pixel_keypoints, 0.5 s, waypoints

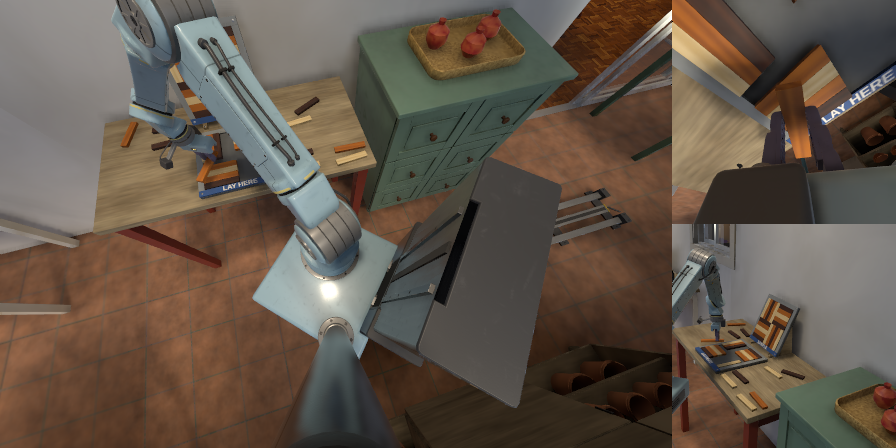R -429 -221 734, 12 33 94, 96 19 -18, 22. Camera 686, 0 -37 -93

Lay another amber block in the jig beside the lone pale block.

R381349542402389531407386539
